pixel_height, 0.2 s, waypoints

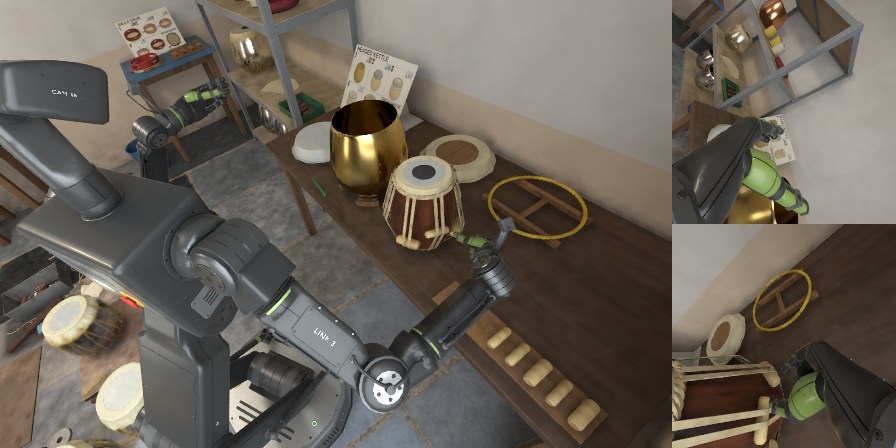R 227 680 505, -41 38 83, 85 49 19, 22, tips 15 21 124, 15 72 125, 6 43 74, -10 40 66, -22 39 60. L -384 330 845, 96 -11 27, 25 -17 -95, 96, tips 15 12 123, 21 -106 124, 4 -106 125, -13 -107 122, -28 -104 102. Base. Camera 821, -13 74 66, 98 17 0

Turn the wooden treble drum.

R468232140496484486499t500500500i500500500m500500500r500500500l501500500 L220086490500500500500 B500500500
